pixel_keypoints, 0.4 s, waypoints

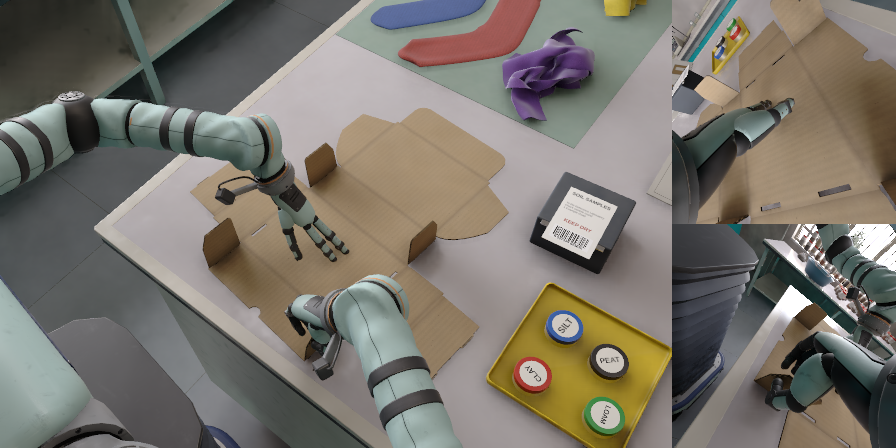R -40 168 953, -5 65 76, -67 -58 45, 10, tips 14 22 91, 15 51 92, 5 37 62. L -74 16 1111, -16 47 87, -87 -47 10, 42, tips 58 -73 73, 29 -123 78, 5 -134 80. Base. Camera 924, -6 -57 -82

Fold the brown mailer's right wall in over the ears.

R473600500476676503468663498t500506500i501492500m501500500 L465463506442504505471527506t500500500i500500500m499503504 B500501500
